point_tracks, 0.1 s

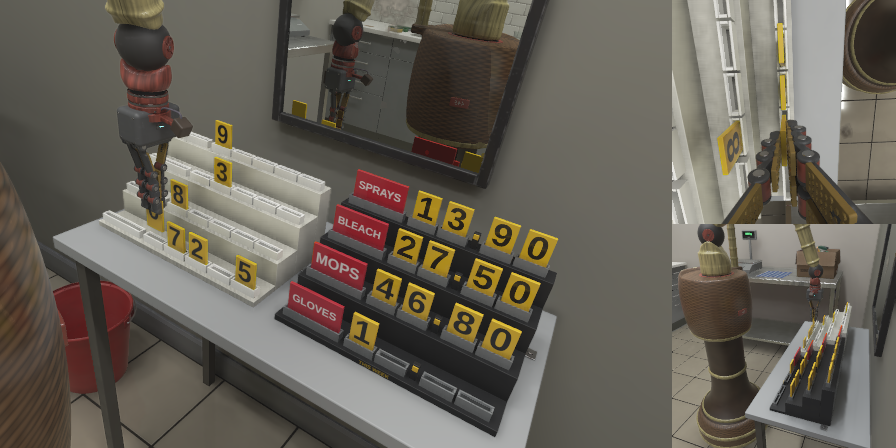R -336 -44 853, -13 86 50, -51 37 -78, 5. Base. Camera 1272, 13 -86 -49
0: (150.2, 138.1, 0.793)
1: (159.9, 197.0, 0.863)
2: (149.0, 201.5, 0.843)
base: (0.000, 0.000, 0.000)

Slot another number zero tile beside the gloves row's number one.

0: (153.0, 112.6, 0.767)
1: (161.2, 176.0, 0.834)
2: (152.1, 179.3, 0.819)
